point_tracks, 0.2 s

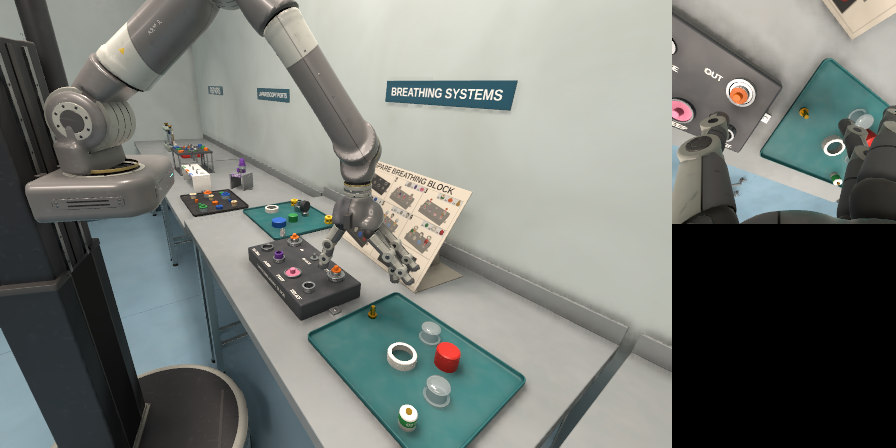R 50 101 731, 2 93 36, 91 13 -39, 152, tips 0 -89 177, 30 125 157, 0 88 178, -30 124 157. Base. Camera 487, 4 -92 -39
0: (356.6, 218.3, 0.687)
1: (323.5, 259.9, 0.764)
2: (392.8, 273.2, 0.698)
3: (0.000, -0.089, 0.177)
4: (0.030, 0.125, 0.157)
5: (0.000, 0.088, 0.178)
6: (-0.030, 0.124, 0.157)
base: (0.000, 0.000, 0.000)

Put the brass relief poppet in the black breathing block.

0: (356.7, 217.9, 0.687)
1: (323.5, 259.6, 0.764)
2: (392.9, 272.9, 0.697)
3: (0.000, -0.089, 0.176)
5: (0.000, 0.084, 0.178)
6: (-0.030, 0.125, 0.157)
